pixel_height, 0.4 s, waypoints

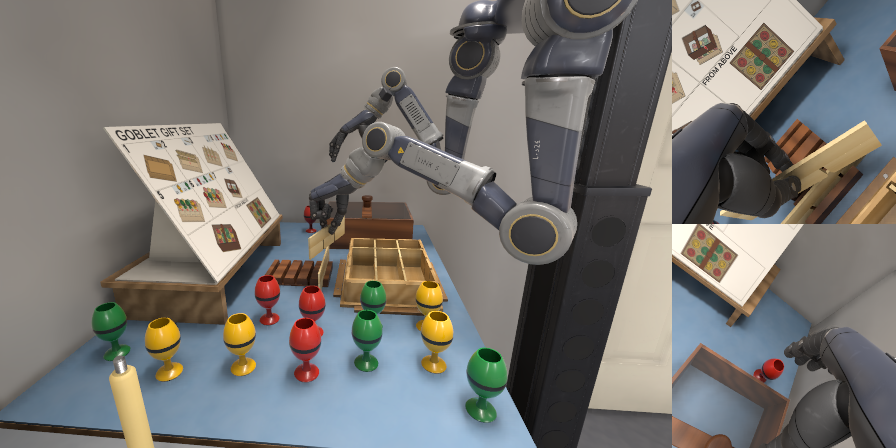R 50 111 995, 0 100 0, -100 0 9, 96, tips 15 -12 123, 21 106 124, 4 106 125, -13 107 122, -28 104 102. L -20 239 720, -8 100 3, 91 9 -42, 0, tips 16 -38 124, 16 -53 125, 7 -43 72, -10 -40 63, -21 -39 56. Base. Camera 364, 0 30 95, 100 1 0

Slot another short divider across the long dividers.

R352157253 L353219147499556499500t501493498i501507498m500500500r500500500l500500500 B500500500
